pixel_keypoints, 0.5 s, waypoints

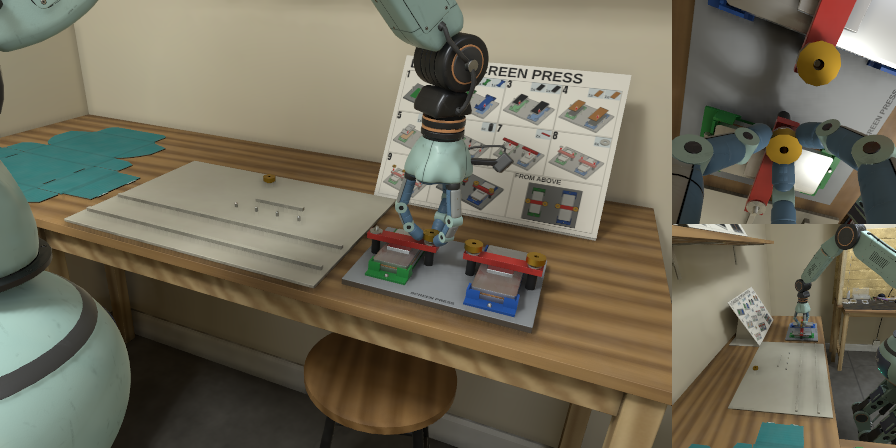R 144 12 821, -2 90 43, -58 34 -74, 21, tips 0 -19 146, 17 9 146, -16 9 146. Base. Camera 424, 3 -90 -42

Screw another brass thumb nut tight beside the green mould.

R602398500605505499583518502t500495500i503502500m496503500
